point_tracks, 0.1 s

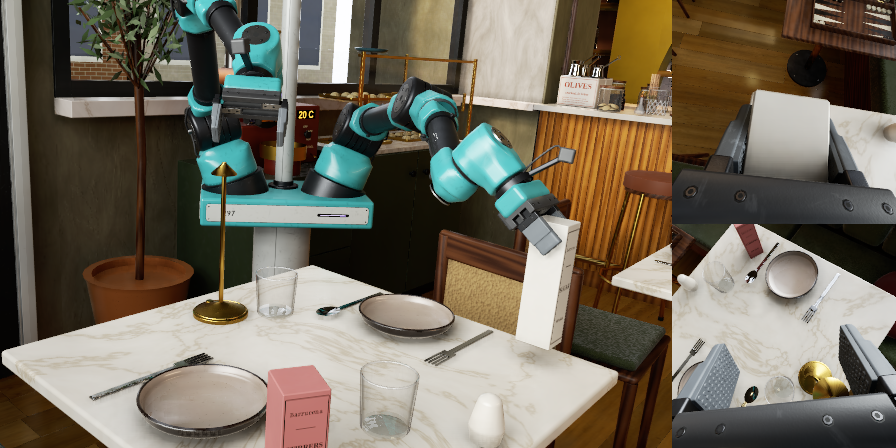R -143 -151 1103, -2 84 -55, -100 -6 -5, 94. L 356 25 1089, 54 78 -33, -66 15 -74, 52. Camera 482, 7 -97 -25
0: (254.0, 78.0, 1.169)
1: (282.2, 133.3, 1.106)
2: (212.3, 128.4, 1.100)
10: (508.9, 182.3, 1.128)
11: (545.6, 242.3, 1.062)
12: (564.3, 235.0, 1.116)

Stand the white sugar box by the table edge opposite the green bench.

10: (508.8, 183.5, 1.129)
11: (545.8, 243.4, 1.064)
12: (563.7, 236.3, 1.115)
